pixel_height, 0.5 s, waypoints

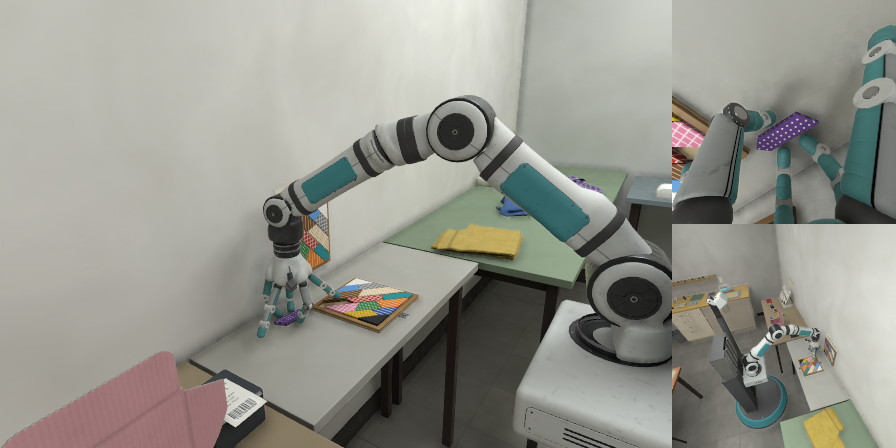R -121 525 919, 0 100 0, -71 0 70, 41, tips 0 -29 146, 113 -36 129, 17 23 147, -17 23 147, -113 -37 129. Base. Camera 542, -1 32 95, 100 4 0

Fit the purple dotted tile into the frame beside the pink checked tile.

R291312017500500500485t500508500i500500500m495493500r505493500l500500500 B500500500
